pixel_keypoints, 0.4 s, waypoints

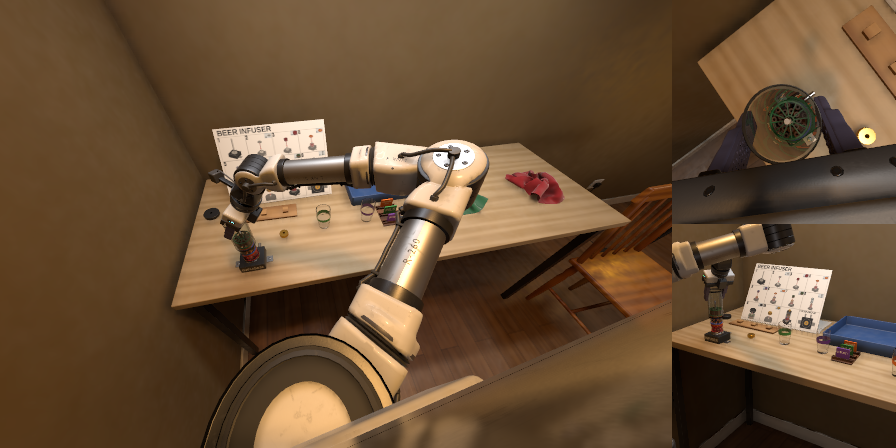R -281 5 624, -51 48 72, 22 -73 64, 59. Camera 661, 0 -66 -75

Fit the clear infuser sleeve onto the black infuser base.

R409471515394519518406491508
